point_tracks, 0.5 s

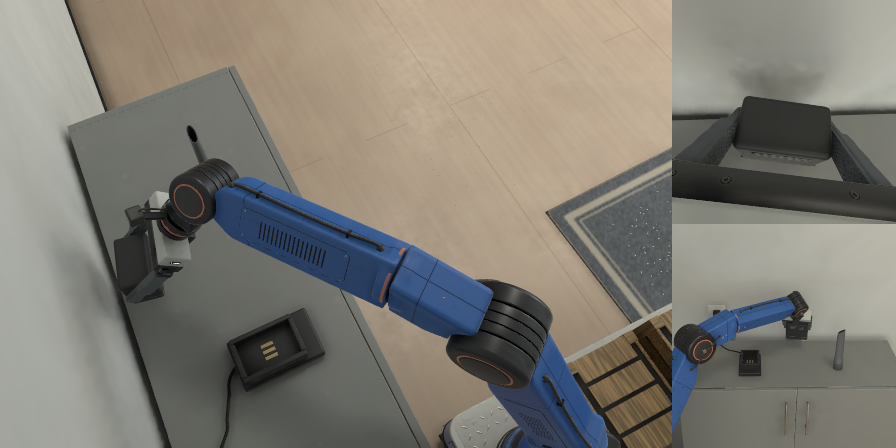R -379 82 1059, -64 49 59, -26 -86 43, 104. Camera 1891, -2 -44 -90
0: (160.3, 236.6, 0.988)
1: (134.3, 298.2, 1.032)
2: (127.1, 238.2, 1.086)

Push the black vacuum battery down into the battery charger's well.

0: (177.8, 253.7, 0.957)
1: (142.8, 305.7, 1.010)
2: (148.4, 246.8, 1.061)
